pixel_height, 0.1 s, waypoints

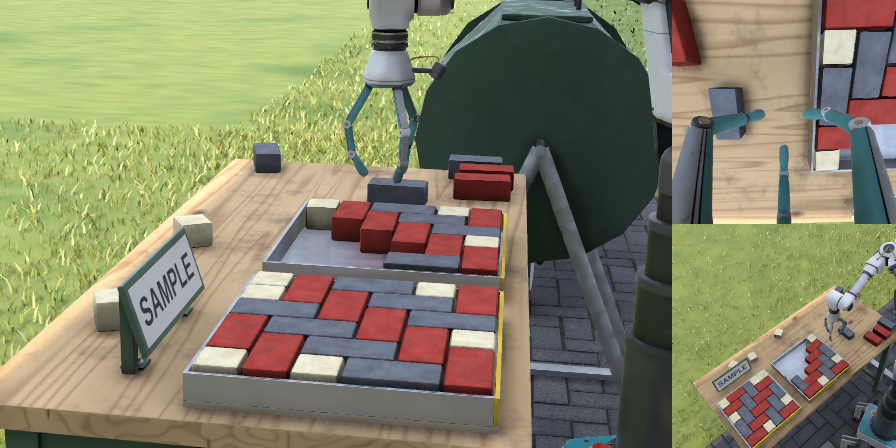R 95 432 1830, 2 100 -1, -65 0 -76, 66, tips 0 -40 199, 34 20 200, -34 20 199. Base. Camera 518, 0 28 96, 100 -2 0

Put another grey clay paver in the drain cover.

R386162085499498495499t500500500i500500500m500500500 B500500500
